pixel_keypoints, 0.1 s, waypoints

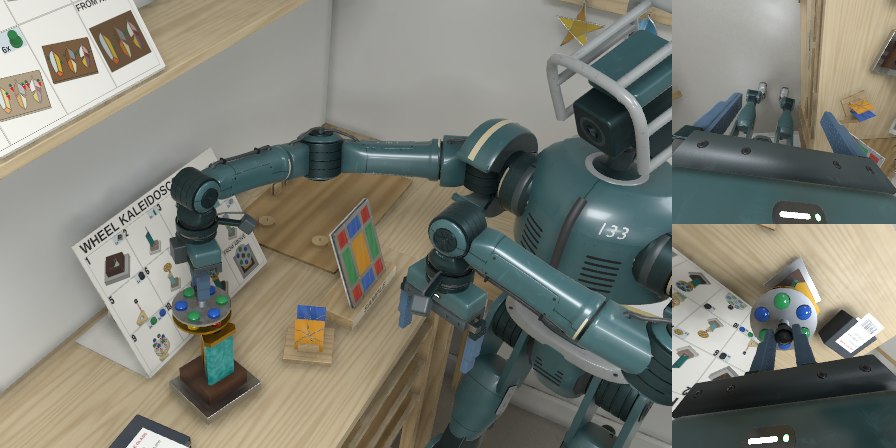R -238 112 1344, -6 80 60, 43 57 -70, 24. L 148 174 1137, -6 80 59, -69 -46 55, 110. Base. Camera 1145, 6 -80 -60

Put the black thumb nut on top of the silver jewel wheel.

R362516504363591497367602510 L610580500 B500500500
